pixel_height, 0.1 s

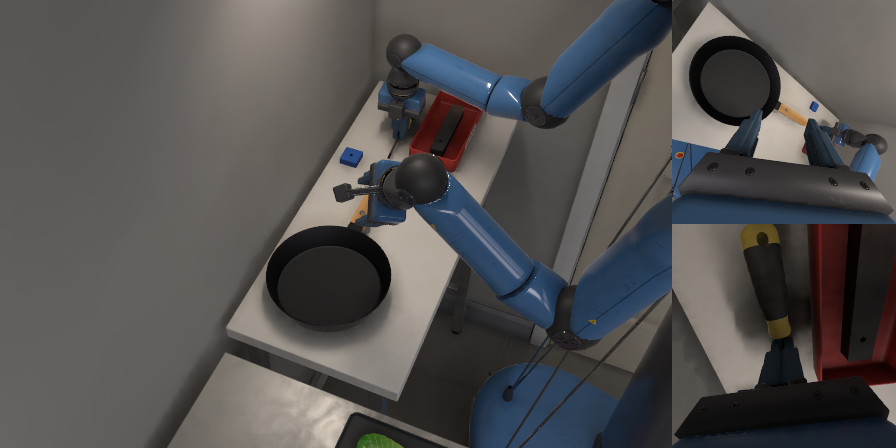R 122 1256 1323, 0 100 0, 93 0 -37, 5. L 32 1017 902, -33 79 51, 8 -52 85, 60. Camera 1279, -1 77 64, 100 2 0

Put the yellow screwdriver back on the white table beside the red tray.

R399133018500500500495 L365201262
